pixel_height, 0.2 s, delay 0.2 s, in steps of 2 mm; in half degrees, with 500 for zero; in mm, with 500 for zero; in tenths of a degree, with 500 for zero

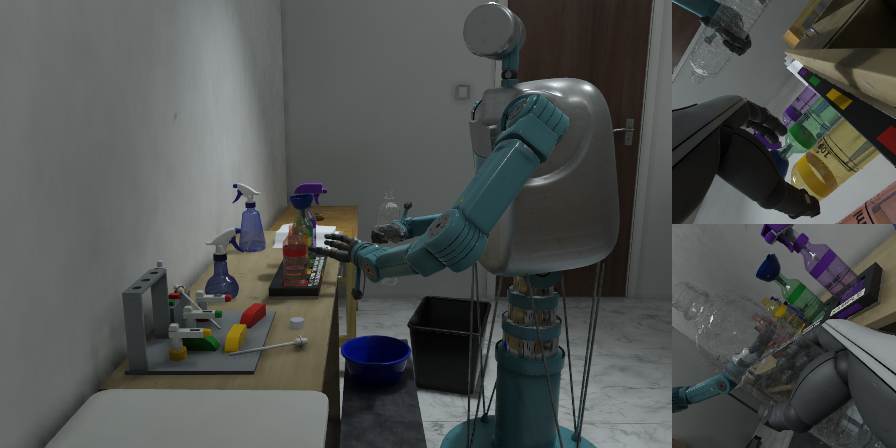R 156 402 1688, 21 -7 -97, -98 3 -21, 40, tips 14 16 123, 21 75 125, 4 66 128. L -42 372 1475, -92 -11 38, -39 -1 -92, 81, tips 15 1 125, 21 -95 126, 4 -94 125. Base. Camera 1225, 0 21 98, 100 2 0

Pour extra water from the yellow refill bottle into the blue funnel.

R390235412500500500485t501524496i500491499m501481493 L314243428500500499495t500496500i500502500m500500500
